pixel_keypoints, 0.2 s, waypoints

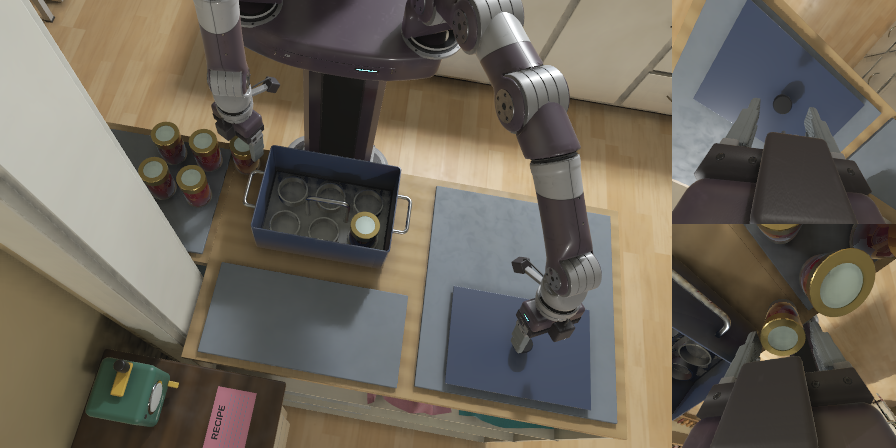R -200 -174 1142, -5 38 92, -77 -60 21, 71. L 374 213 991, 4 62 79, -95 26 -15, 65. Base. Camera 1080, 4 -39 -92

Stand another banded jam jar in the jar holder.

R401335512424400510393364510 L715620500 B500500500
